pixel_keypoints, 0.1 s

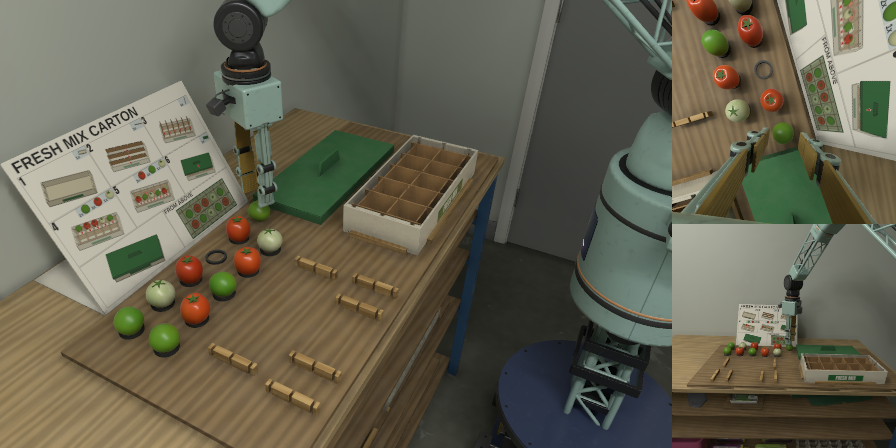R -165 -75 1146, 0 82 58, -59 -47 66, 58. Base. Camera 695, 1 -82 -58

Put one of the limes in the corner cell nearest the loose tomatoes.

R416376505 B500500500
